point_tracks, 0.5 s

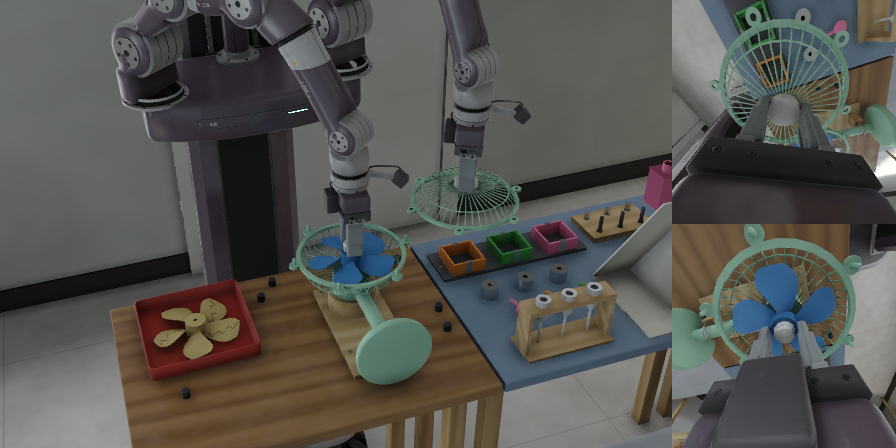R 28 33 1551, 2 83 56, -22 -55 81, 38. L 243 -85 1580, 2 82 57, -20 56 -80, 42. Base. Camera 1792, -3 -83 -56
0: (349.7, 184.9, 1.483)
1: (354.4, 250.1, 1.527)
2: (346.9, 232.1, 1.574)
10: (470.7, 119.4, 1.512)
11: (464.9, 185.9, 1.555)
12: (467.6, 168.8, 1.605)
base: (0.000, 0.000, 0.000)

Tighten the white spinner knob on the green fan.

0: (349.2, 183.9, 1.485)
1: (365.9, 241.5, 1.548)
2: (334.3, 238.9, 1.557)
10: (470.8, 119.3, 1.512)
11: (465.2, 184.3, 1.559)
12: (467.4, 170.0, 1.601)
